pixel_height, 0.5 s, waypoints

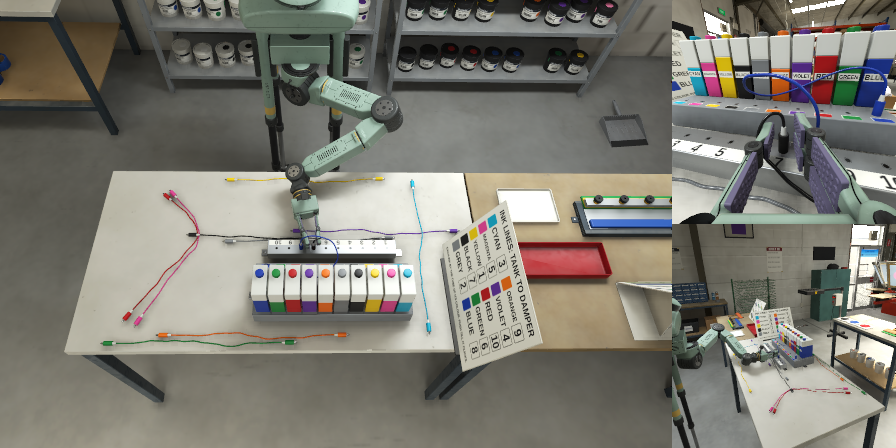R -37 1366 742, 23 11 -97, -97 0 -23, 24. Base. Camera 1434, 2 86 51, 100 -3 0

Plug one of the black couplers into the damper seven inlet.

R301220091515497522500 B500500500
